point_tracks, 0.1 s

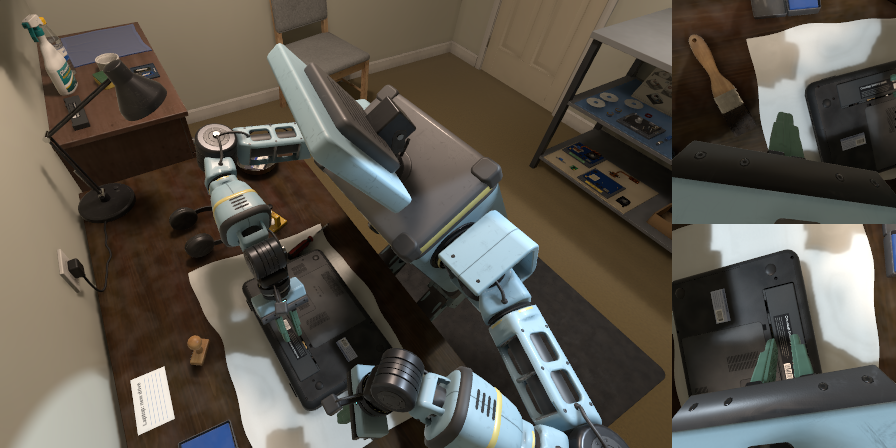R -103 252 900, 22 87 44, -85 39 -36, 20. L 16 369 741, -38 62 69, -7 -76 65, 0. Base. Camera 923, 2 -66 -75
0: (276.0, 290.5, 0.847)
1: (298.2, 327.4, 0.907)
2: (283.0, 335.9, 0.893)
10: (371.4, 396.4, 0.659)
11: (342.8, 410.4, 0.748)
12: (343.7, 421.7, 0.735)
base: (0.000, 0.000, 0.000)

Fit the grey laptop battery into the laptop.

0: (280.1, 277.2, 0.824)
1: (309.1, 312.4, 0.890)
2: (280.1, 328.1, 0.863)
10: (371.5, 395.9, 0.660)
11: (342.9, 410.0, 0.748)
12: (343.8, 421.4, 0.735)
